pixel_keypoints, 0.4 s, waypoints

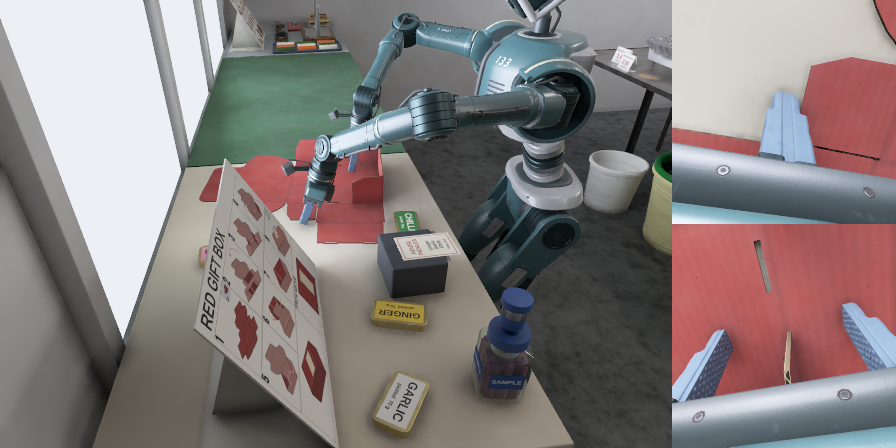R 51 -202 1508, -17 82 54, 3 -55 84, 96. L -82 -13 1229, -33 80 49, 2 -52 86, 0. Base. Camera 678, -2 -84 -55

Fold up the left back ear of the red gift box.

R523360507516424507516400507 L483429509469484508468490509 B500500500
